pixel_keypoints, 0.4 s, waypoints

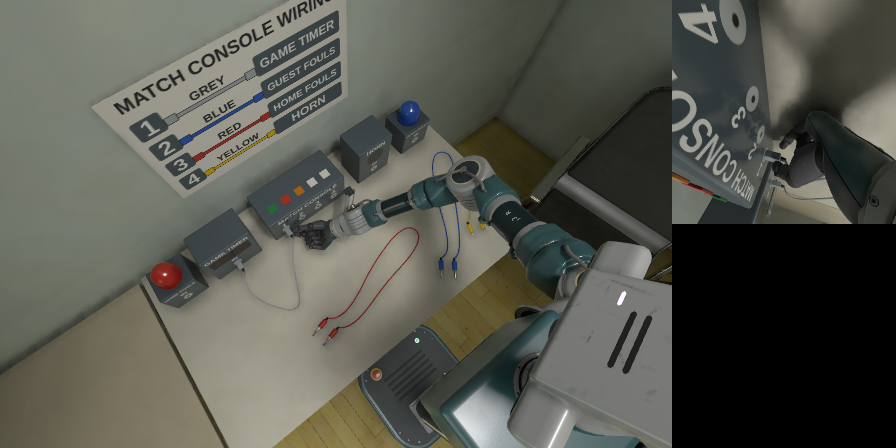R -121 26 1077, -100 5 6, 7 40 91, 11, tips 14 28 124, 15 64 126, 7 44 65, -10 42 58, -22 41 52. Base. Camera 1042, -4 -38 -92

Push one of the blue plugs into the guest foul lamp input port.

R506504462466509483472512492t501498501i500503500m499500507r500499505l500499504 B500500500
